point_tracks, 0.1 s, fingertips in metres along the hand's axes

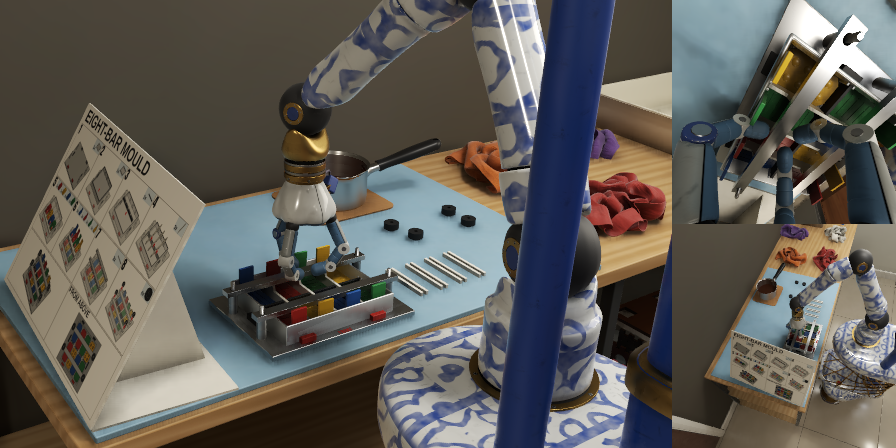R -49 75 1395, -2 94 35, 59 30 -75, 26, tips 0 -26 133, 15 11 132, -16 10 132. Base. Camera 701, 4 -91 -41
0: (303.4, 197.0, 1.353)
1: (293.7, 268.3, 1.412)
2: (311.2, 278.7, 1.378)
3 thumb: (0.000, -0.026, 0.133)
4 index: (0.015, 0.011, 0.132)
5 middle: (-0.016, 0.010, 0.132)
base: (0.000, 0.000, 0.000)

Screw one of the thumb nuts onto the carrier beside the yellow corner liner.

0: (303.5, 188.5, 1.348)
1: (293.3, 260.2, 1.408)
2: (311.8, 271.0, 1.371)
3 thumb: (0.000, -0.025, 0.133)
4 index: (0.019, 0.012, 0.132)
5 middle: (-0.017, 0.010, 0.132)
